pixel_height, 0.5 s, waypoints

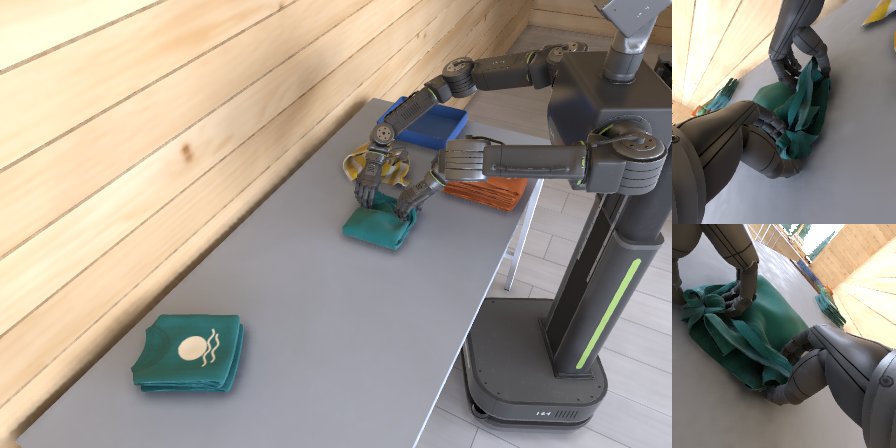R 62 964 1127, -6 99 -15, -38 -16 -91, 39, tips 12 9 104, 18 62 106, 3 61 105, -10 56 102, -23 58 92. L 167 966 1071, -12 99 -3, 96 13 25, 35, tips 12 -14 104, 17 -62 105, 3 -60 105, -11 -58 103, -23 -76 91. Base. Camera 981, -3 68 73, 100 5 0

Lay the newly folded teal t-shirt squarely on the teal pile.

R370203011498500500481t500510500i500490499m500492500r500490500l500490500 L405214009500500499485t500494500i500508500m500509500r500511499l500500500 B500500500
